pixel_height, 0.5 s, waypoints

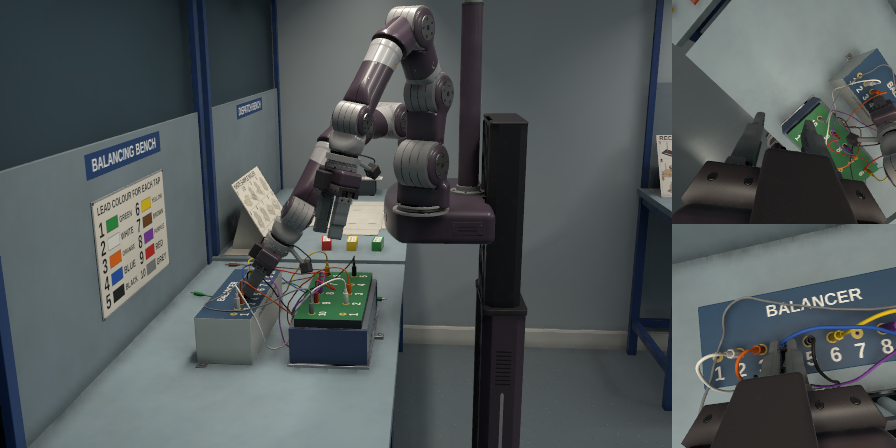R -218 560 1624, -55 83 8, 13 -1 99, 10. L -23 357 1391, -23 97 -11, -49 -1 87, 50. Base. Camera 696, 0 24 97, 100 2 0

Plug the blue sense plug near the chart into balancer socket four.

R248287140500500498490 L326229338500500500500 B500500500
